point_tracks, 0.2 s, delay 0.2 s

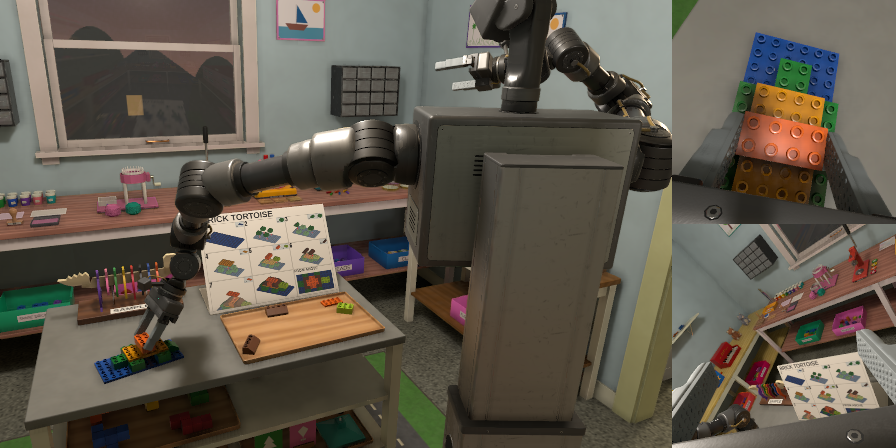R 294 -383 1315, -83 -3 56, 55 20 81, 110. L -478 286 1261, -47 88 -7, -61 -27 75, 63. Base. Camera 738, 2 -95 -31
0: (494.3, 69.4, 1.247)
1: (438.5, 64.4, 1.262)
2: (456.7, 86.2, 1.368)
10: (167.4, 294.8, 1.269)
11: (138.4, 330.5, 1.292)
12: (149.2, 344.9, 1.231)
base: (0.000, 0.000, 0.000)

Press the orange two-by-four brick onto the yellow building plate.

0: (494.4, 69.5, 1.247)
1: (438.6, 64.5, 1.262)
2: (456.8, 86.3, 1.368)
10: (167.6, 295.9, 1.271)
11: (139.2, 332.2, 1.291)
12: (148.5, 345.1, 1.236)
